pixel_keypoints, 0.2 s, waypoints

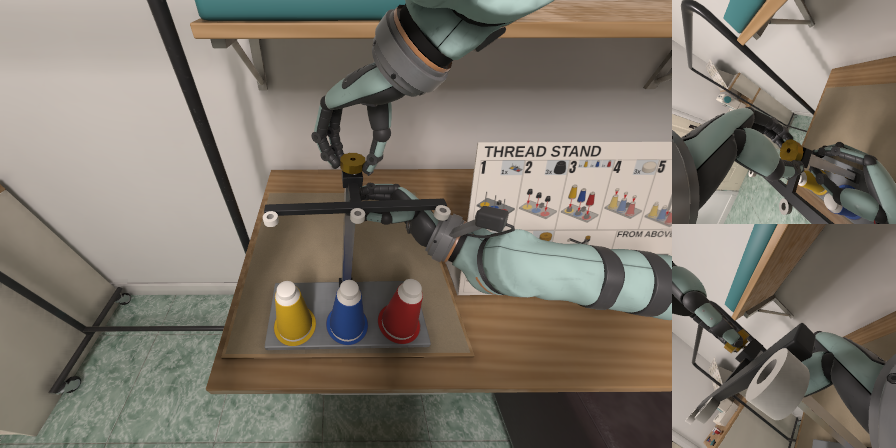R 24 -27 368, -100 1 -9, -7 -70 71, 11, tips 13 26 104, 19 49 106, 3 50 105. L 19 -76 316, 0 71 71, 87 34 -34, 27, tips 13 -18 105, 20 -58 105, 5 -57 105. Base. Head 0 31. Camera 1274, 0 -71 -71

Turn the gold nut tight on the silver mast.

R599469500518476511516463490t500517494i498488495m500496498 L520226503524411508504398497t502481495i499508497m500507496 B500500500
